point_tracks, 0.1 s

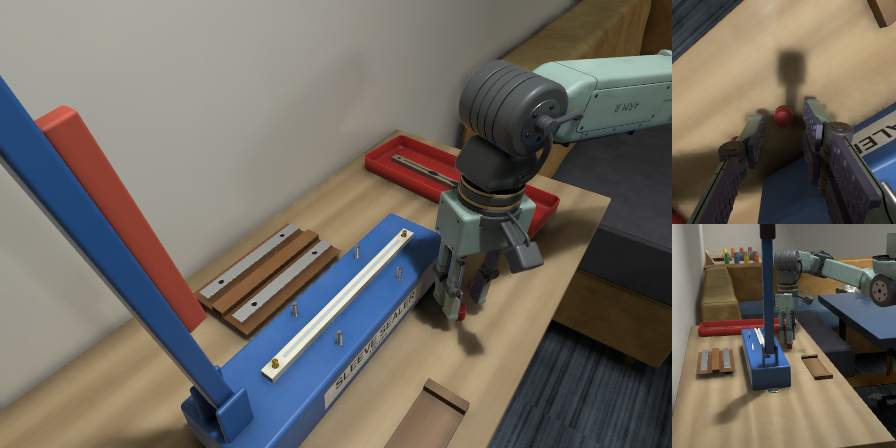R 159 87 551, 1 78 63, -96 18 -21, 32. Base. Camera 461, -2 -77 -63
0: (481.8, 217.2, 0.476)
1: (481.3, 288.3, 0.557)
2: (443.4, 297.4, 0.546)
base: (0.000, 0.000, 0.000)

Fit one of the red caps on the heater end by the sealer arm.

0: (479.8, 227.5, 0.486)
1: (477.9, 293.9, 0.569)
2: (444.1, 307.4, 0.553)
